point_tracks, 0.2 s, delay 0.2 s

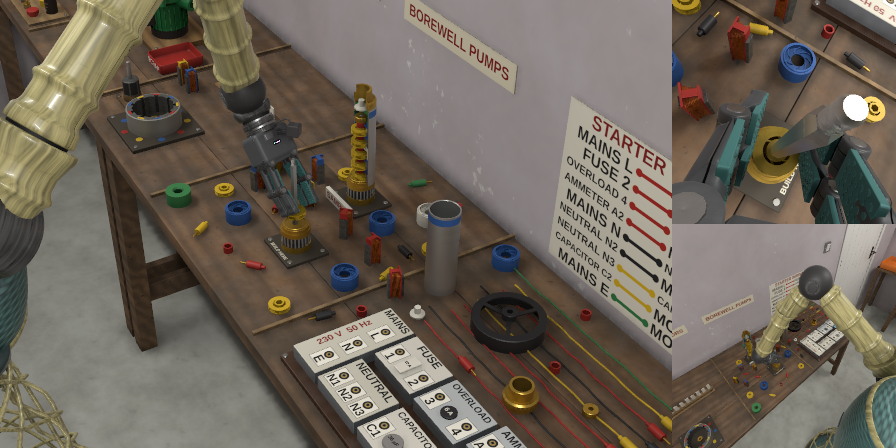R -75 -44 1963, 44 89 11, -71 42 -56, 38. Base. Camera 1248, -1 -80 -59
0: (268.0, 143.3, 1.950)
1: (307.0, 194.0, 1.979)
2: (284.6, 206.3, 1.946)
base: (0.000, 0.000, 0.000)

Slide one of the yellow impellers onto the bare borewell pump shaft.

0: (268.9, 157.8, 1.968)
1: (300.0, 211.9, 1.987)
2: (292.3, 216.2, 1.976)
